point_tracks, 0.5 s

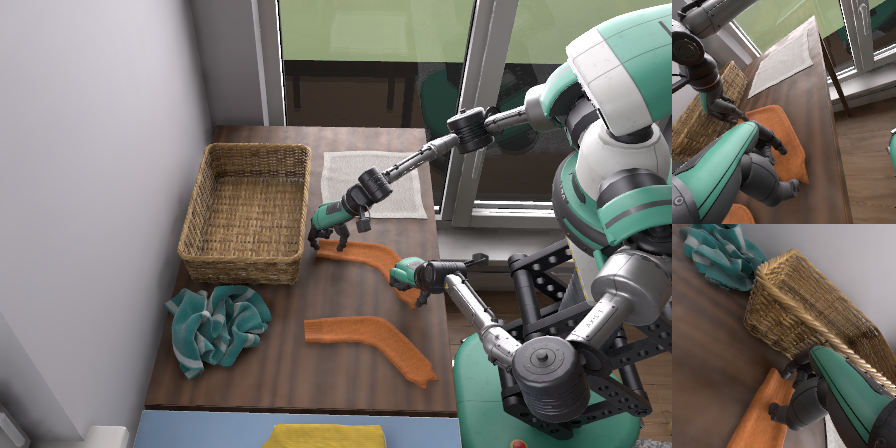R -19 53 1508, 0 69 72, -100 -7 7, 24, tips 15 20 124, 15 74 125, 6 43 74, -10 40 66, -21 39 59. L 172 154 1411, -2 68 73, 43 67 -60, 25, tips 15 -19 124, 16 -74 125, 6 -43 75, -10 -40 66, -21 -39 59. Base. Camera 1141, 0 -69 -72
0: (326.6, 209.9, 1.421)
1: (336.4, 245.9, 1.507)
2: (318.1, 244.6, 1.510)
3: (0.015, 0.020, 0.124)
4: (0.015, 0.074, 0.125)
5: (0.006, 0.043, 0.074)
6: (-0.010, 0.040, 0.066)
7: (-0.021, 0.039, 0.059)
10: (418.3, 257.6, 1.323)
11: (416.9, 299.2, 1.398)
12: (406.8, 284.6, 1.425)
13: (0.015, -0.019, 0.124)
14: (0.016, -0.074, 0.125)
15: (0.006, -0.043, 0.075)
16: (-0.010, -0.040, 0.066)
17: (-0.021, -0.039, 0.059)
base: (0.000, 0.000, 0.000)

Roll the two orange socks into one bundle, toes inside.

0: (327.7, 211.8, 1.425)
1: (336.2, 247.4, 1.511)
2: (320.8, 246.4, 1.513)
3: (0.015, 0.024, 0.124)
4: (0.015, 0.069, 0.125)
10: (416.9, 258.0, 1.328)
11: (413.9, 296.8, 1.407)
12: (407.3, 287.3, 1.425)
13: (0.015, -0.024, 0.124)
14: (0.015, -0.069, 0.125)
15: (0.006, -0.044, 0.075)
17: (-0.021, -0.039, 0.060)
